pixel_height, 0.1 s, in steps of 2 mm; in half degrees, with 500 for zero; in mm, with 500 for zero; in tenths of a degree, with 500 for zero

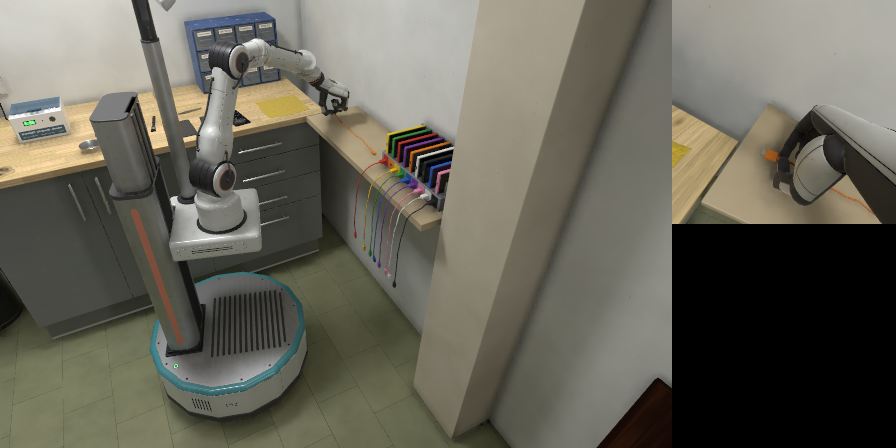R -16 805 1797, 1 100 9, 91 -4 42, 0, tips 24 56 155, 26 74 157, 9 62 98, -14 58 88, -31 57 79. Base. Camera 1728, -1 61 79, 100 1 0

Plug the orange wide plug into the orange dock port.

R333113464t500503498i501496498m500500500r500500500l500500501 B500500500
